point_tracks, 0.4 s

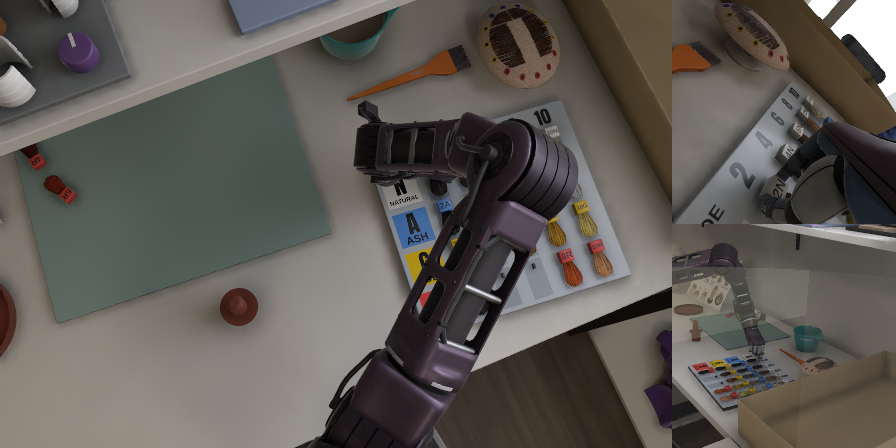R 150 -90 1147, 2 25 97, 96 -27 5, 8, tips 13 24 104, 13 52 105, 5 38 53, -8 36 47, -18 35 42. Base. Camera 1130, 0 -23 -97
0: (441.2, 136.2, 1.031)
1: (423.5, 167.0, 1.146)
2: (440.7, 162.2, 1.148)
3: (0.013, 0.024, 0.104)
4: (0.013, 0.052, 0.105)
5: (0.005, 0.038, 0.053)
6: (-0.008, 0.036, 0.047)
7: (-0.018, 0.035, 0.042)
base: (0.000, 0.000, 0.000)

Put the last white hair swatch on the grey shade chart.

0: (440.2, 137.5, 1.037)
1: (425.1, 167.3, 1.153)
2: (437.3, 163.9, 1.154)
3: (0.014, 0.037, 0.100)
4: (0.015, 0.039, 0.101)
6: (-0.008, 0.036, 0.046)
